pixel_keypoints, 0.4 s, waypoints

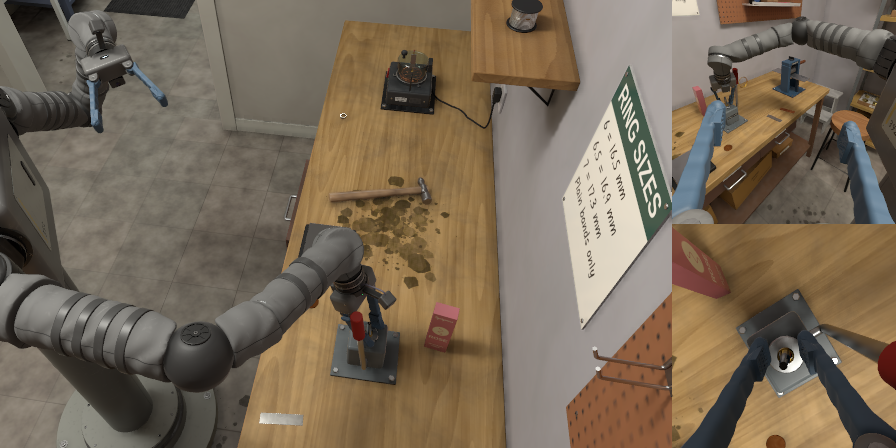R 75 229 1170, 29 73 62, -51 67 -54, 32. L -423 -230 1128, 47 80 -37, -88 43 -20, 124. Camera 1174, 1 -62 -78

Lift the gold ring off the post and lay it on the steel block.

R519606502538651498530668507 L276272500
